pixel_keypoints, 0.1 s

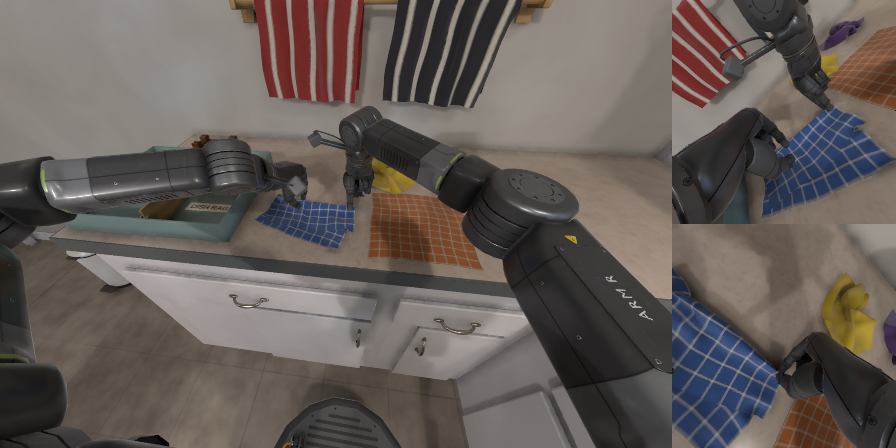R 40 -50 626, -6 93 35, 14 -34 93, 0, tips 15 43 123, 17 55 124, 6 45 63, -10 43 56, -22 42 51. L -88 -60 553, 10 54 84, -39 80 -46, 3, tips 15 -33 124, 16 -60 125, 6 -44 74, -10 -41 66, -21 -39 60. Base. Head 8 42. Camera 427, 0 -72 -70

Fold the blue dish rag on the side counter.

R517405491513473498513469498t506535478i508463476m500500500r500500500l501499501 L460433452474484474478475465t502479493i503520492m500500497r500500497l500500498 B500500500
